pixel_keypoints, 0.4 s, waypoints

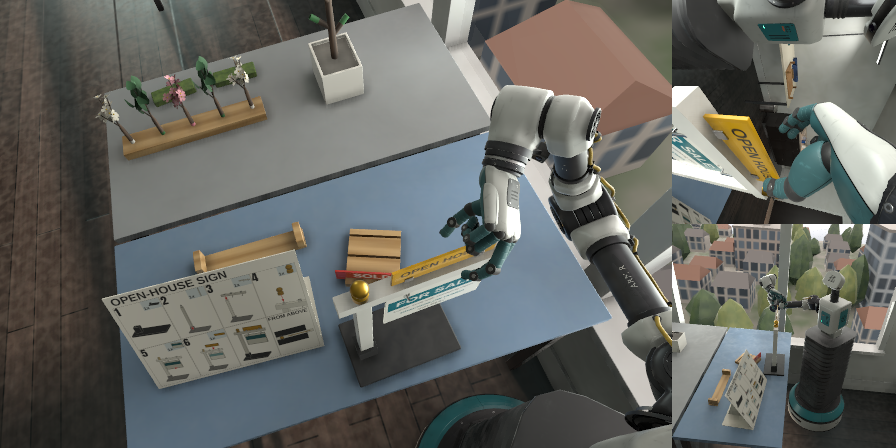R 193 42 704, -60 60 52, 33 79 -52, 65, tips 15 7 124, 24 87 125, 6 87 125, -10 40 66, -21 39 60. Base. Camera 1891, -9 -46 -88

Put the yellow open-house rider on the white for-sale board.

R738480374647521392681601380t500497500i500502500m500502500r500500500l500500500 B500500500
